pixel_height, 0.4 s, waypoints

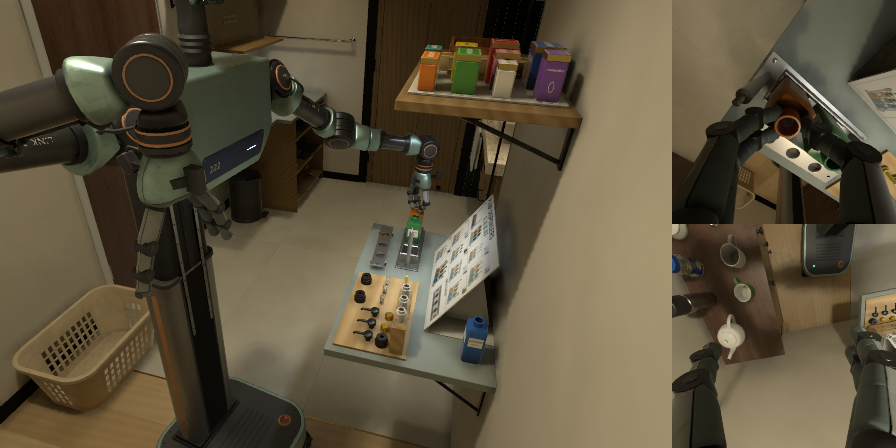R -192 331 477, 0 100 0, 41 0 91, 126, tips 0 -75 146, 12 74 147, -12 74 147. L 321 745 1411, -2 100 3, 37 3 -93, 16, tips 0 23 144, 12 -10 146, -12 -11 145. Base. Camera 882, 1 51 86, 100 -3 0

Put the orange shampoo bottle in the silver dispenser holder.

R184253551 L417205140500500500501t500502500i500498500m500498500 B500500500
